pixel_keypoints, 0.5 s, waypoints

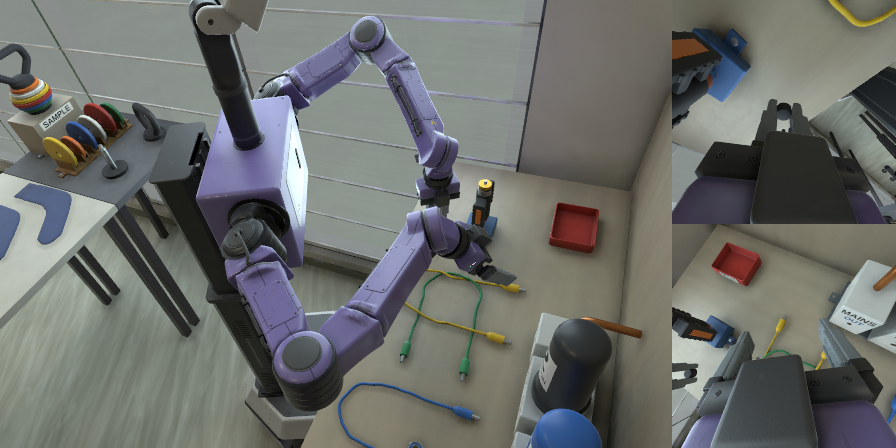R 328 74 994, 78 30 55, 23 69 -69, 94. L 257 -20 1229, 14 67 73, -98 21 0, 21. Base. Camera 1838, -14 -68 -72

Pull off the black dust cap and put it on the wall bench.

R620528500 L599460536594510534605508531
